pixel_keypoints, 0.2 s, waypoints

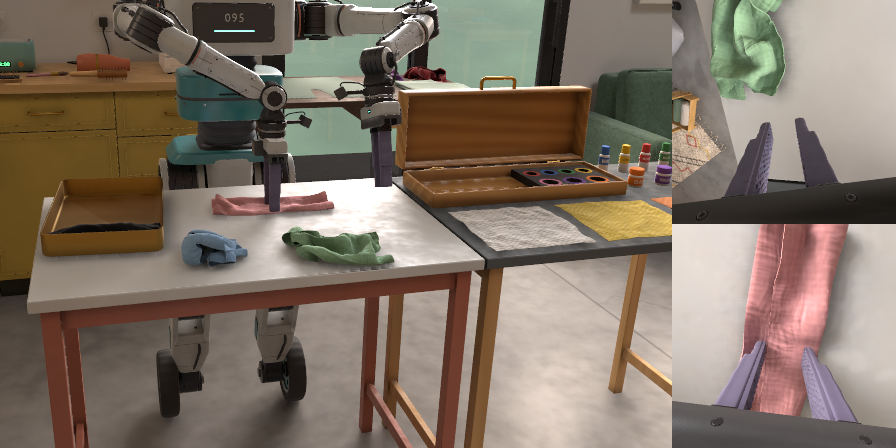R -154 -51 1860, -3 94 35, 29 34 -90, 44. L 103 -93 1681, 6 100 6, -28 -4 96, 28. Base. Camera 618, 3 -94 -35

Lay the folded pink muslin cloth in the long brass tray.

R436397501 L542353500542435500550435500 B500500500
